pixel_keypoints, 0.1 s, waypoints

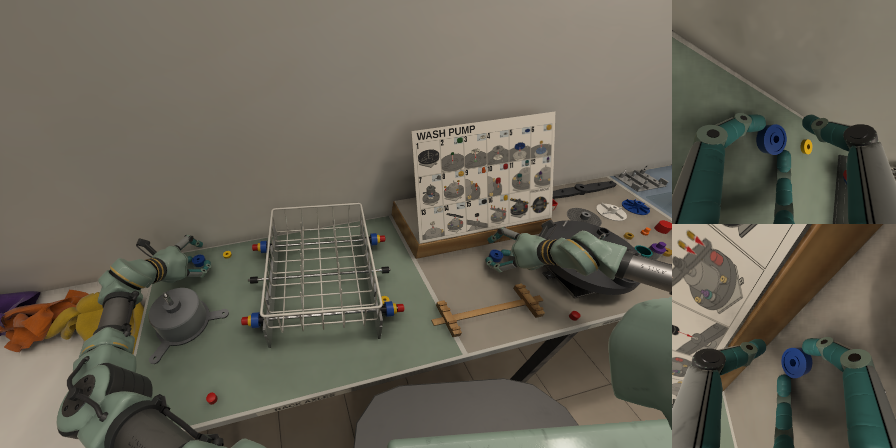R 456 76 898, -31 6 95, 33 94 5, 49, tips 0 -32 147, 28 16 147, -29 17 146. L -397 92 906, 23 -11 97, 14 -98 -15, 49, tips 0 32 146, 28 -16 147, -28 -16 147. Base. Camera 1571, -2 -72 -69

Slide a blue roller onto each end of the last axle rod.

R696539501655524501661552500t500506500i494496500m505497500 L331561502363532503361560501t500495500i495503500m505503500 B500500500
